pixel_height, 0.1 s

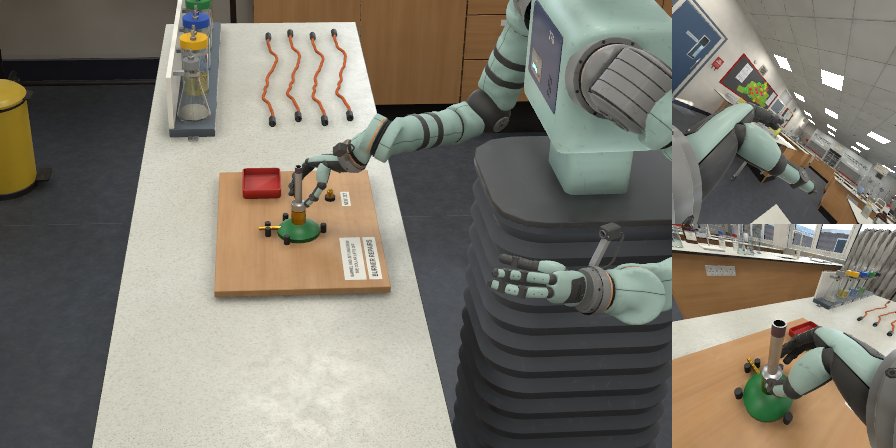R -50 1051 1893, -48 82 -32, -56 0 83, 33, tips 13 18 104, 19 64 105, 5 64 105. L 229 788 1234, -95 -11 29, 25 30 92, 81, tips 13 10 103, 18 -89 104, 3 -89 105. Base. Camera 1145, 1 51 86, 100 -1 0

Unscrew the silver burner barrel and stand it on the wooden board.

R299201085500499499505t499495501i501502500m500502501 L502267357 B500500500
